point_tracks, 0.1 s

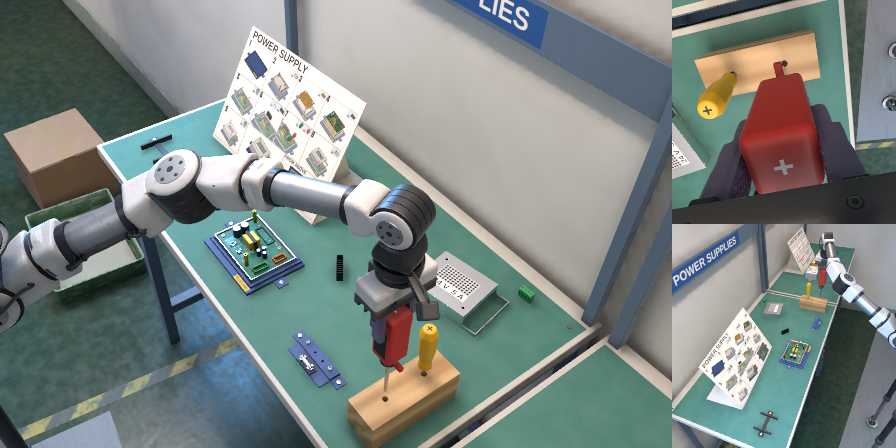R 83 149 1026, 0 71 71, -81 42 -42, 42. Base. Camera 1094, 0 -72 -70
0: (396.7, 270.8, 0.941)
1: (407.3, 314.5, 1.039)
2: (374.9, 334.4, 1.013)
base: (0.000, 0.000, 0.000)

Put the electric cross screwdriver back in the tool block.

0: (397.1, 273.0, 0.946)
1: (405.4, 318.0, 1.041)
2: (378.1, 334.9, 1.020)
